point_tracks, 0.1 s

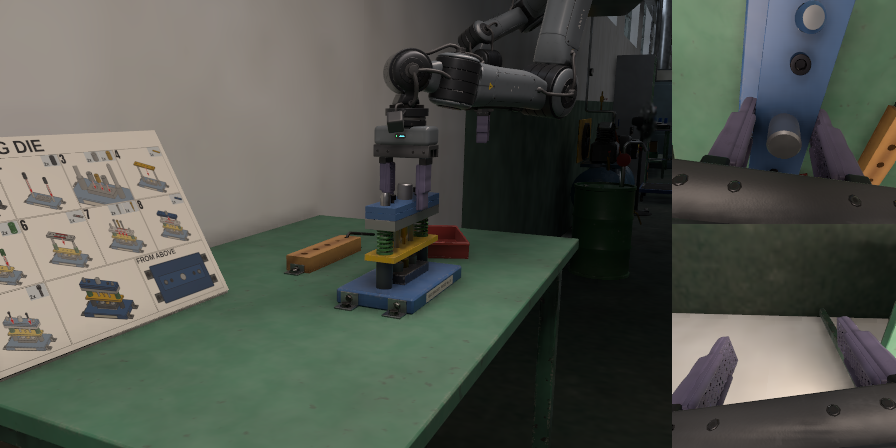R 416 -244 1855, 0 98 18, -27 17 -95, 94. L 114 -38 1081, 0 98 17, -89 -8 46, 50. Base. Camera 1160, 0 -98 -18
0: (483.6, 93.6, 1.833)
1: (483.0, 135.8, 1.909)
2: (480.6, 137.8, 1.801)
10: (405.4, 126.7, 1.060)
11: (384.4, 198.7, 1.097)
12: (423.8, 201.6, 1.065)
base: (0.000, 0.000, 0.000)

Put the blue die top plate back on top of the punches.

0: (483.4, 93.6, 1.833)
1: (482.7, 135.9, 1.908)
2: (480.3, 137.8, 1.801)
10: (404.7, 127.3, 1.060)
11: (379.2, 199.0, 1.100)
12: (427.9, 202.5, 1.062)
